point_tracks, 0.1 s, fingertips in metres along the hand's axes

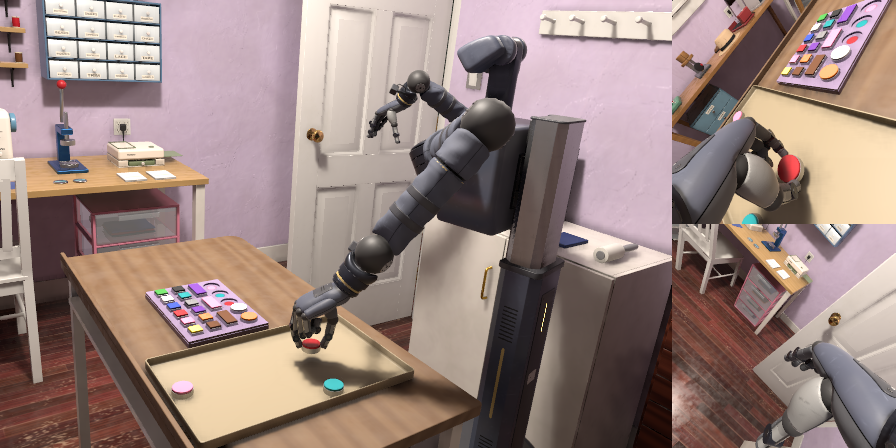R 161 -294 1966, -8 95 30, -73 -26 63, 96, tips 15 -12 123, 21 106 124, 4 106 125, -13 107 122, -28 104 102. L -50 232 1144, -8 95 30, 99 5 13, 20, tips 15 -22 124, 15 -69 125, 7 -44 68, -10 -40 61, -21 -40 54. Camera 616, 8 -95 -30
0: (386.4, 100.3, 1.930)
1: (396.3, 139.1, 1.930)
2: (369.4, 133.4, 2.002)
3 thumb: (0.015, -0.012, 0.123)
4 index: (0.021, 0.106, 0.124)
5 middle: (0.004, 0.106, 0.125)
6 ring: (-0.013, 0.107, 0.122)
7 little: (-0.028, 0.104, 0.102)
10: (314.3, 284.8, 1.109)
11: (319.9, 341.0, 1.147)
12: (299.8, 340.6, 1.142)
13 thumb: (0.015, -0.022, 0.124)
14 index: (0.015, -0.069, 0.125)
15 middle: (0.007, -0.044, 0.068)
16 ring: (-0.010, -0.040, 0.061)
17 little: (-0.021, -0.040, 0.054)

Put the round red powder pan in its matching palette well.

0: (386.2, 100.4, 1.930)
1: (396.1, 139.2, 1.930)
2: (369.2, 133.4, 2.003)
10: (300.5, 270.7, 1.131)
11: (302.9, 326.1, 1.168)
12: (290.4, 325.8, 1.165)
13 thumb: (0.016, -0.033, 0.122)
14 index: (0.017, -0.059, 0.123)
15 middle: (0.007, -0.044, 0.066)
16 ring: (-0.010, -0.040, 0.058)
17 little: (-0.021, -0.040, 0.053)
